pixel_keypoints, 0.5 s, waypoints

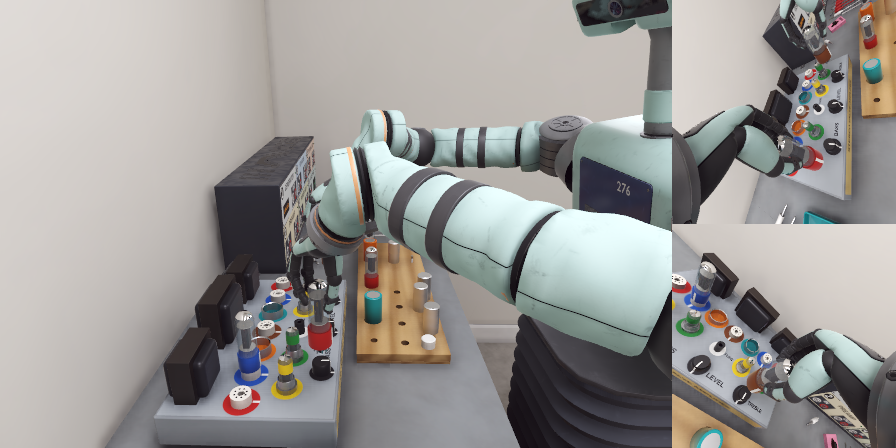R -14 16 773, 3 94 35, -99 -1 13, 31, tips 13 16 104, 18 60 105, 3 59 105. L -24 98 556, 3 93 36, 68 24 -69, 23, tips 12 -19 105, 18 -55 106, 3 -55 105. Base. Camera 494, -3 -94 -35

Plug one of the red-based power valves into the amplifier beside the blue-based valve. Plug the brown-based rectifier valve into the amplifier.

R490413514502509513483508510t501509499i500495499m500497499 L478476518489608525476597506t501491498i500507498m500503499 B501526500
